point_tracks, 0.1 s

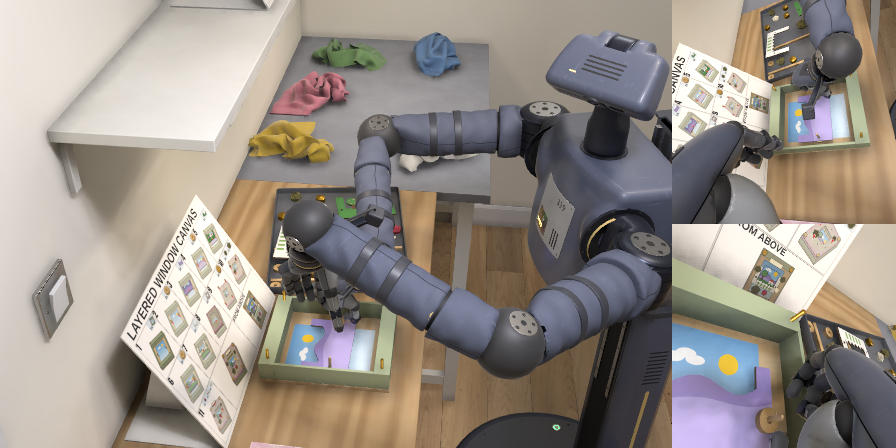R 5 188 1651, 10 74 66, -78 -35 51, 20, tips 17 23 106, 17 71 108, 6 44 78, -10 40 66, -22 39 59. L -15 134 1275, 21 88 42, 30 35 -89, 96, tips 15 12 123, 21 -106 124, 4 -106 125, -13 -107 122, -28 -104 102. Base. Camera 1165, -2 -81 -59
0: (331.4, 273.5, 1.571)
1: (345.1, 318.1, 1.641)
2: (330.0, 310.2, 1.661)
3: (0.017, 0.023, 0.106)
4: (0.017, 0.071, 0.108)
5: (0.006, 0.044, 0.078)
6: (-0.010, 0.040, 0.066)
7: (-0.022, 0.039, 0.059)
10: (309.1, 241.0, 1.224)
11: (337.0, 323.4, 1.223)
12: (315.7, 291.3, 1.326)
13: (0.015, 0.012, 0.123)
14: (0.021, -0.106, 0.124)
15: (0.004, -0.106, 0.125)
16: (-0.013, -0.107, 0.122)
17: (-0.028, -0.104, 0.102)
base: (0.000, 0.000, 0.000)

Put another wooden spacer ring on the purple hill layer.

0: (333.6, 260.5, 1.574)
1: (347.1, 305.7, 1.643)
2: (331.9, 297.8, 1.664)
5: (0.006, 0.044, 0.075)
10: (309.6, 240.5, 1.224)
11: (337.5, 322.9, 1.223)
12: (316.0, 290.9, 1.326)
